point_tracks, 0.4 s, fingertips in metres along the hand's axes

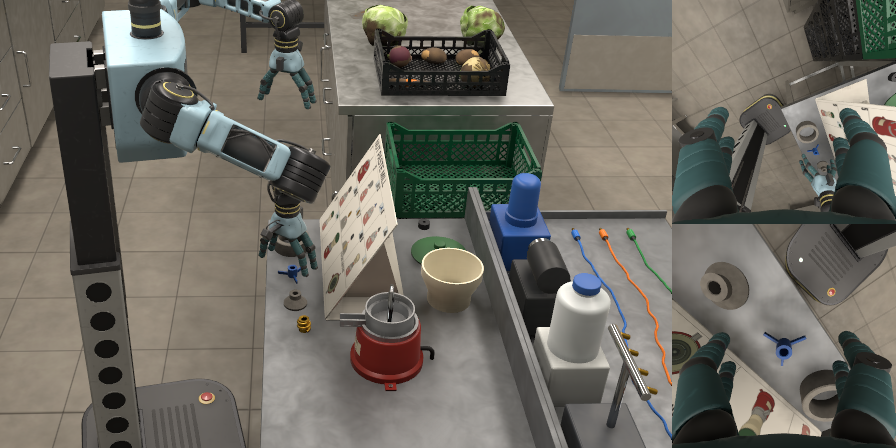R -116 84 2111, -2 84 55, -82 -33 47, 112, tips 18 -65 131, 19 65 131, -19 65 131, -19 -65 131. L -128 -331 2270, -2 83 55, 93 22 -29, 112, tips 19 66 131, 19 -66 131, -19 -66 131, -19 66 131. Base. Camera 1292, 2 -84 -55
0: (286.6, 215.9, 2.045)
1: (308.9, 267.2, 2.080)
2: (265.6, 248.4, 2.142)
3 thumb: (0.018, -0.065, 0.131)
4 index: (0.019, 0.065, 0.131)
5 middle: (-0.019, 0.065, 0.131)
6 ring: (-0.019, -0.065, 0.131)
10: (285.4, 52.6, 2.204)
11: (309.2, 100.4, 2.251)
12: (262.8, 91.7, 2.289)
13 thumb: (0.019, 0.066, 0.131)
14 index: (0.019, -0.066, 0.131)
15 middle: (-0.019, -0.066, 0.131)
16 ring: (-0.019, 0.066, 0.131)
base: (0.000, 0.000, 0.000)

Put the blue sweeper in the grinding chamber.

0: (286.6, 228.3, 2.064)
1: (303.5, 276.5, 2.106)
2: (270.5, 262.1, 2.152)
3 thumb: (0.018, -0.046, 0.134)
4 index: (0.019, 0.037, 0.136)
5 middle: (-0.019, 0.038, 0.136)
6 ring: (-0.019, -0.038, 0.136)
10: (285.3, 52.6, 2.203)
11: (309.1, 100.4, 2.251)
12: (262.8, 91.6, 2.289)
